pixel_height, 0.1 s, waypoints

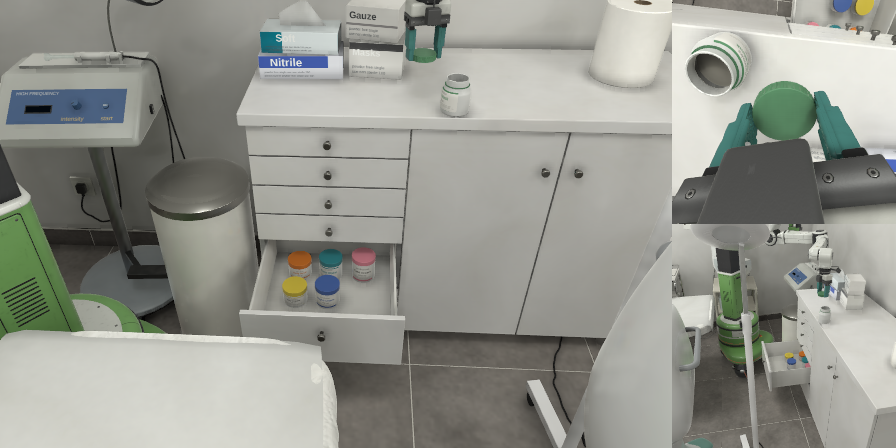R 205 488 1316, -1 100 0, -97 -1 -23, 59. Camera 1205, -1 61 80, 100 1 0

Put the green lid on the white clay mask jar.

R445053716501464500491
